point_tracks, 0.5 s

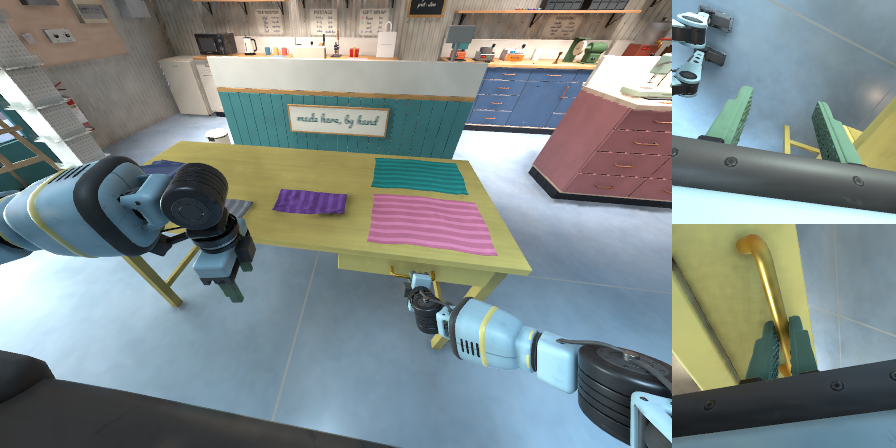R 260 182 767, 12 -22 97, -7 97 23, 12. L -189 114 449, 0 73 68, -2 -68 73, 60. Base. Head 9 43. Camera 1369, 0 -73 -68
0: (419.5, 294.7, 0.650)
1: (411.7, 271.9, 0.763)
2: (410.3, 280.4, 0.770)
10: (219.7, 238.9, 0.368)
11: (246.1, 263.8, 0.479)
12: (234.7, 298.4, 0.420)
base: (0.000, 0.000, 0.000)
head: (0.149, 0.749)

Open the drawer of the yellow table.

0: (419.4, 297.0, 0.646)
1: (411.6, 275.3, 0.760)
2: (410.7, 280.8, 0.764)
